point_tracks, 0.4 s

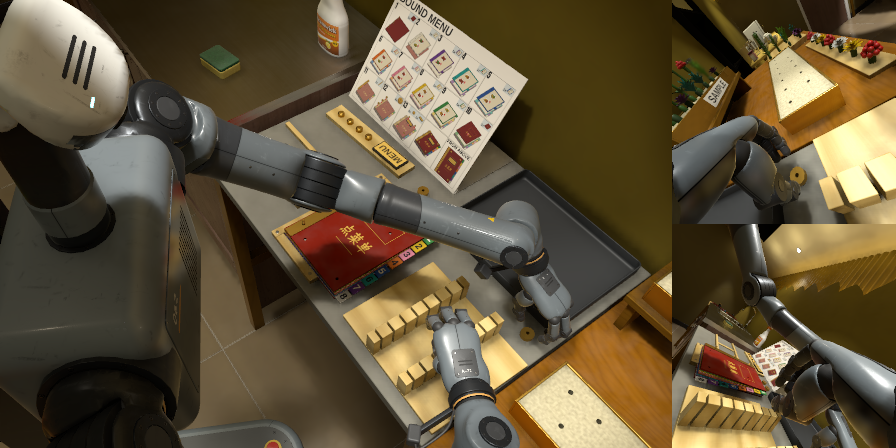R 164 181 959, -4 -4 100, -6 -100 -4, 12, tips 17 33 123, 25 61 125, 6 61 124, -14 61 121. L 370 190 1105, 1 61 79, -70 -57 44, 38, tips 17 -20 123, 26 -74 124, 6 -74 124, -13 -40 67. Base. Camera 1042, -1 -61 -79
0: (453.8, 352.8, 0.839)
1: (436.4, 343.6, 0.960)
2: (435.3, 324.2, 0.958)
3: (0.017, 0.033, 0.123)
4: (0.025, 0.061, 0.125)
5: (0.006, 0.061, 0.124)
6: (-0.014, 0.061, 0.121)
10: (550.4, 291.1, 1.009)
11: (519.5, 314.3, 1.117)
12: (545.4, 333.9, 1.092)
13: (0.017, -0.020, 0.123)
14: (0.026, -0.074, 0.124)
15: (0.006, -0.074, 0.124)
16: (-0.013, -0.040, 0.067)
base: (0.000, 0.000, 0.000)

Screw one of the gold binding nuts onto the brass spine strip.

4: (0.025, 0.062, 0.125)
5: (0.006, 0.060, 0.124)
6: (-0.013, 0.061, 0.121)
10: (548.2, 294.1, 1.019)
11: (517.3, 316.5, 1.127)
12: (543.8, 336.7, 1.101)
13: (0.017, -0.019, 0.123)
14: (0.026, -0.075, 0.124)
15: (0.006, -0.075, 0.124)
